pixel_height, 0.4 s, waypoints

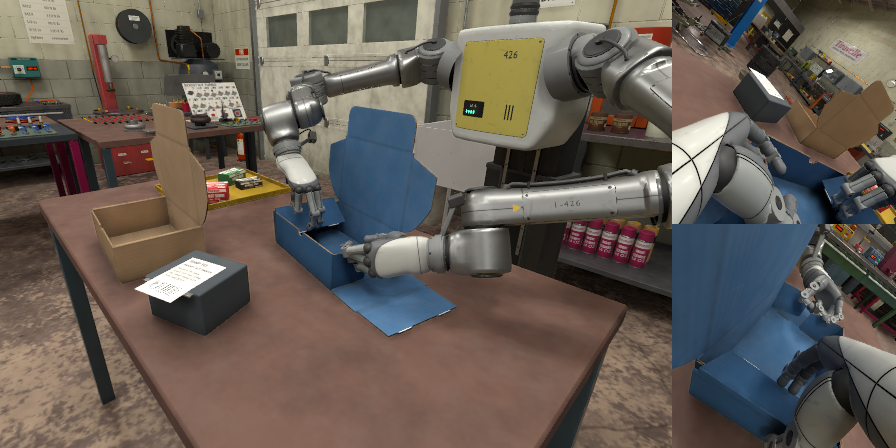R -69 327 837, -5 100 7, 52 8 -85, 54, tips 13 19 134, 26 90 135, 7 89 135, -11 43 71. L 44 310 666, -51 22 83, 84 -7 53, 14, tips 16 -30 122, 18 -71 124, 7 -47 80, -11 -43 71. Base. Camera 383, 0 38 93, 100 -1 0

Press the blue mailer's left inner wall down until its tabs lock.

R303220044507501503496t500504500i500499500m500500501r500500500 L356245065506500496503t500500500i492495500m500500499r500500500 B500500500
